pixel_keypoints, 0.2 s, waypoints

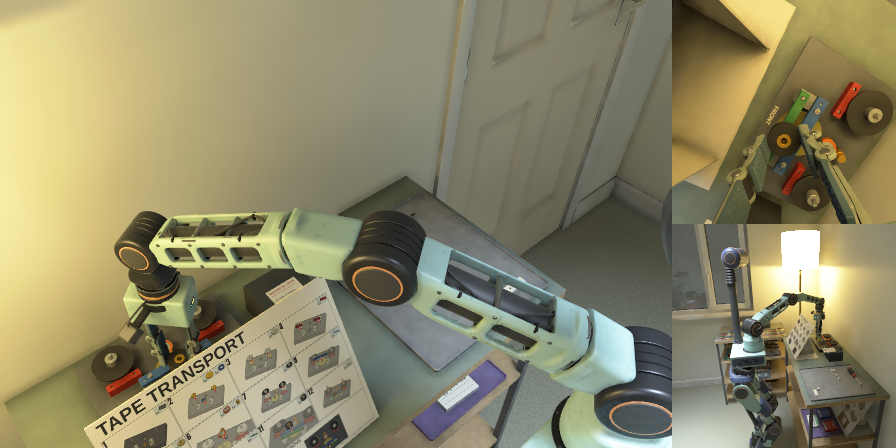R -271 226 1096, -1 72 70, -99 -8 7, 40. Base. Camera 1056, 0 -72 -70

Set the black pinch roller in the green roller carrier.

R331636508359702508329697507 B500500500
